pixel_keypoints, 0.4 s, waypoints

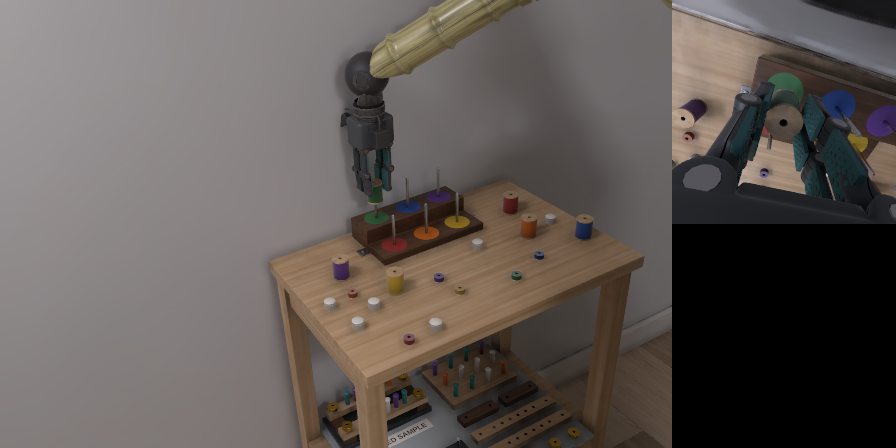R 79 -88 1411, 9 86 50, 88 -30 37, 31. Base. Camera 776, -8 -86 -50

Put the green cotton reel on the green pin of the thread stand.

R534382514529464514547456513 B500500500
